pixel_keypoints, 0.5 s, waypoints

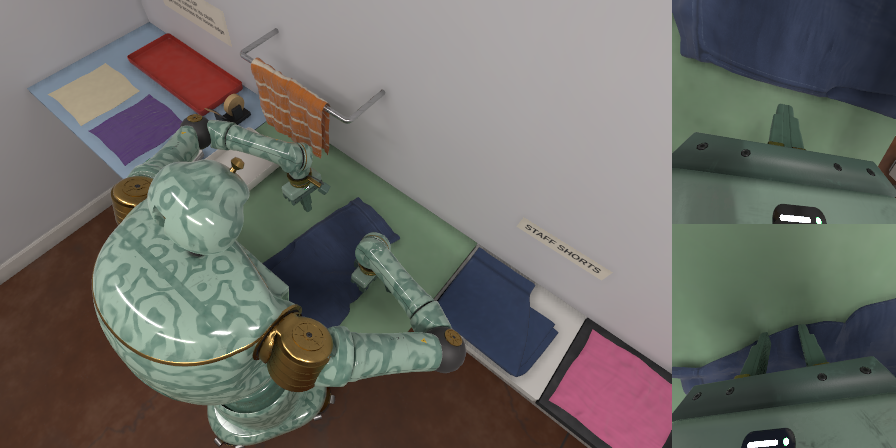R 94 173 1186, 0 51 86, -65 65 -39, 40. L -87 -52 1224, 9 59 80, -74 58 -34, 0. Base. Camera 1129, -1 -51 -86

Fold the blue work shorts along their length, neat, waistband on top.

R527548454531563460520587457 L464433500467477499474469501 B500500500
